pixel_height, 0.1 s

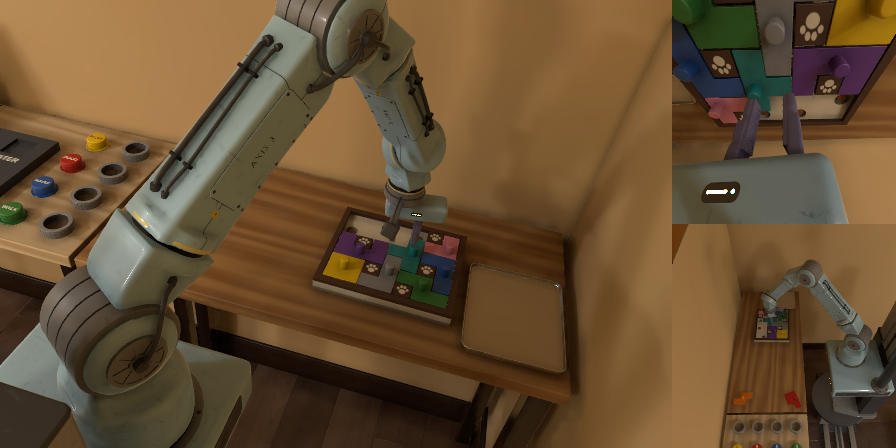R 159 652 746, 0 100 1, -99 0 11, 28. Base. Camera 726, 5 65 76, 100 -7 0

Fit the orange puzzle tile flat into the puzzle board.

R366221075500499500500 B500500500
